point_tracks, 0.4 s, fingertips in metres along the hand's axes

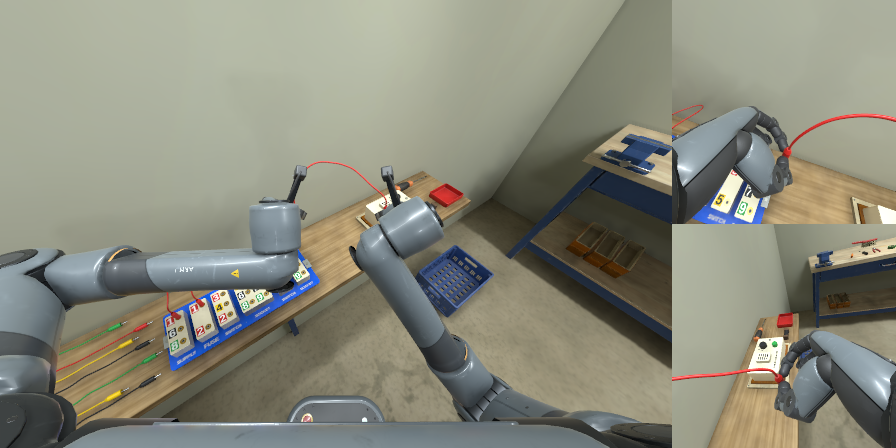R 124 -26 546, -41 3 91, 90 -18 41, 0, tips 16 34 109, 25 54 109, 6 45 62, -14 44 56. L -100 -31 552, 41 3 91, 89 21 -41, 0, tips 16 -36 108, 25 -56 110, 6 -46 63, -14 -43 56. Base. Head 0 48. Camera 625, 0 -67 -74
0: (423.5, 207.9, 0.436)
1: (382.4, 212.8, 0.542)
2: (389.0, 211.5, 0.550)
3 thumb: (0.016, 0.034, 0.109)
4 index: (0.025, 0.054, 0.109)
5 middle: (0.006, 0.045, 0.062)
6 ring: (-0.014, 0.044, 0.056)
10: (259.4, 205.4, 0.443)
11: (297.6, 211.3, 0.548)
12: (291.0, 209.8, 0.556)
13 thumb: (0.016, -0.036, 0.108)
14 index: (0.025, -0.056, 0.110)
15 middle: (0.006, -0.046, 0.063)
16 ring: (-0.014, -0.043, 0.056)
base: (0.000, 0.000, 0.000)
head: (-0.001, 0.836)

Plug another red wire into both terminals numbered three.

3 thumb: (0.020, 0.049, 0.100)
4 index: (0.024, 0.043, 0.102)
5 middle: (0.006, 0.045, 0.063)
6 ring: (-0.014, 0.043, 0.056)
10: (259.5, 205.4, 0.443)
11: (297.7, 211.3, 0.548)
12: (291.0, 209.8, 0.556)
13 thumb: (0.020, -0.049, 0.101)
14 index: (0.024, -0.043, 0.101)
base: (0.000, 0.000, 0.037)
